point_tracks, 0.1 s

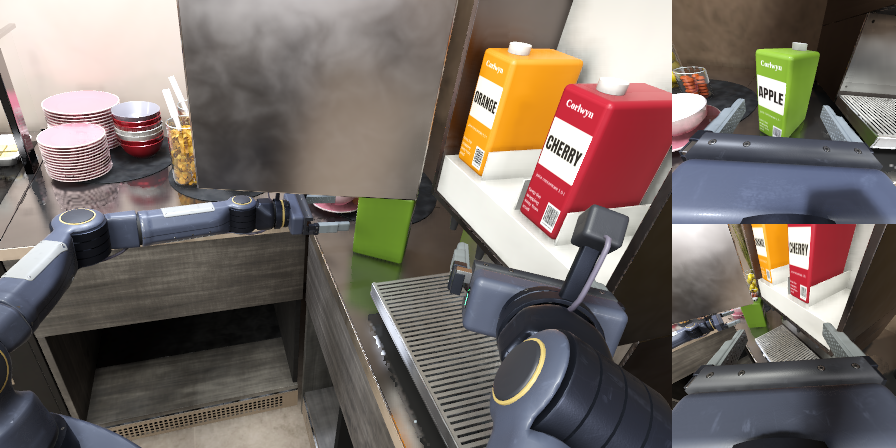R 189 46 450, 26 -25 93, 95 23 -20, 110. L 2 -29 1050, 95 -4 30, 27 56 -78, 110. Camera 688, 8 -83 -56
0: (541.2, 322.9, 0.338)
1: (456.2, 252.9, 0.463)
2: (588.6, 284.4, 0.437)
10: (286.2, 212.4, 1.014)
11: (343.8, 226.4, 0.999)
12: (329.0, 196.9, 1.101)

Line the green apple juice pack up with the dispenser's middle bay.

0: (541.2, 323.2, 0.338)
1: (456.1, 253.1, 0.463)
2: (588.6, 284.5, 0.437)
10: (289.6, 212.3, 1.018)
11: (347.1, 225.5, 1.003)
12: (331.6, 196.4, 1.105)
